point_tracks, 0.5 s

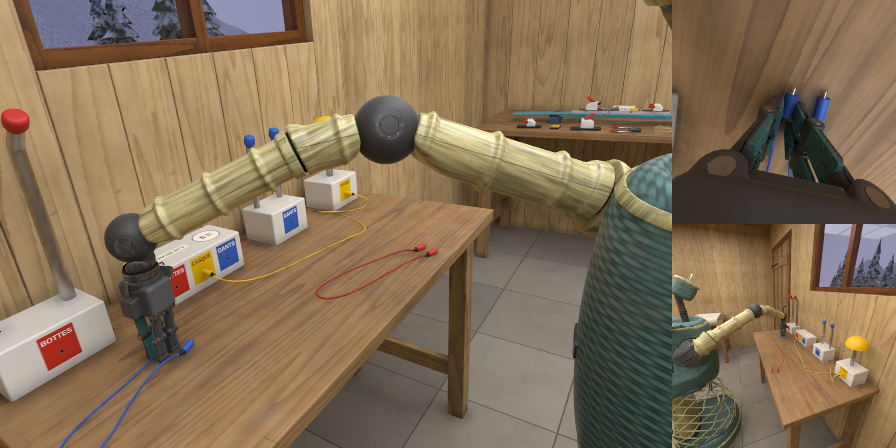R -338 236 891, 8 92 38, 89 10 -44, 13. Base. Camera 548, -8 -92 -38
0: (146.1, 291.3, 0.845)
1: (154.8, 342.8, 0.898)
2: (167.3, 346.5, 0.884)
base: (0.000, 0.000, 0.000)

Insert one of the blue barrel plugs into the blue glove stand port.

0: (148.8, 277.0, 0.845)
1: (159.8, 330.1, 0.895)
2: (167.3, 332.2, 0.886)
